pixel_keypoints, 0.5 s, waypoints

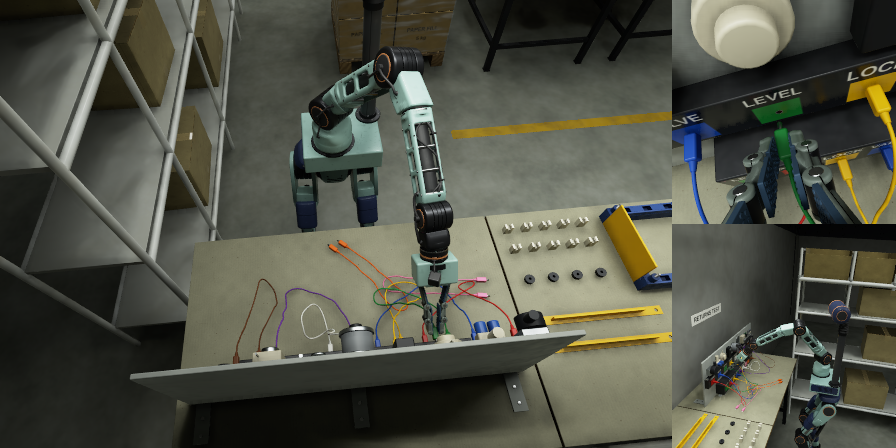R 242 247 974, 9 94 32, -99 10 -2, 13. Base. Camera 1164, -3 -53 -85

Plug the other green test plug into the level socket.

R598601488604665488595667488 B500500500
